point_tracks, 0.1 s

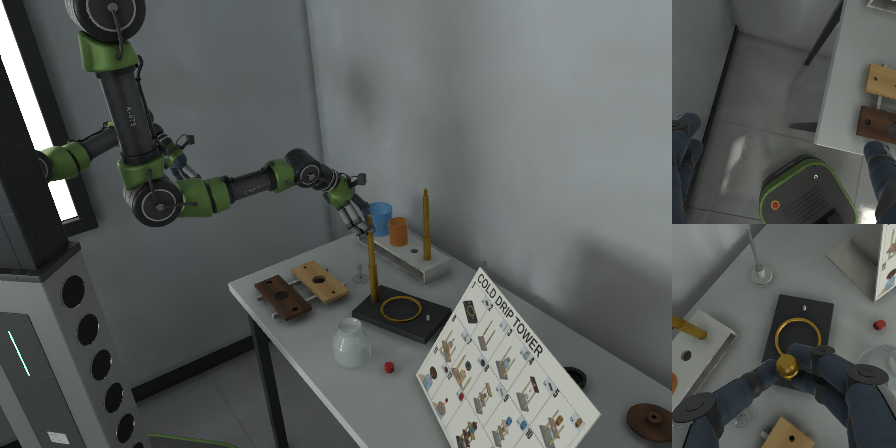R 81 7 1467, 61 77 21, -33 49 -81, 5, tips 0 -10 143, 12 11 147, -12 13 146. L -407 -113 1715, 43 66 61, 63 26 -73, 126, tips 0 75 145, 12 -74 147, -12 -74 147. Base. Camera 1690, -10 -87 -48
0: (338.3, 188.4, 1.441)
1: (368.9, 223.4, 1.477)
2: (365.9, 228.3, 1.456)
3: (0.000, -0.010, 0.143)
4: (0.012, 0.011, 0.147)
5: (-0.012, 0.013, 0.146)
10: (170.7, 154.0, 1.642)
11: (207.4, 189.6, 1.662)
12: (184.4, 179.2, 1.769)
13: (0.000, 0.075, 0.145)
14: (0.012, -0.074, 0.147)
15: (-0.012, -0.074, 0.147)
base: (0.000, 0.000, 0.000)

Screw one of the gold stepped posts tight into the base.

0: (337.9, 189.0, 1.441)
1: (368.2, 224.6, 1.474)
2: (365.8, 228.5, 1.458)
3: (0.000, 0.000, 0.139)
4: (0.012, 0.001, 0.142)
5: (-0.012, 0.001, 0.142)
10: (170.5, 154.0, 1.642)
11: (207.2, 189.5, 1.662)
12: (184.2, 179.1, 1.769)
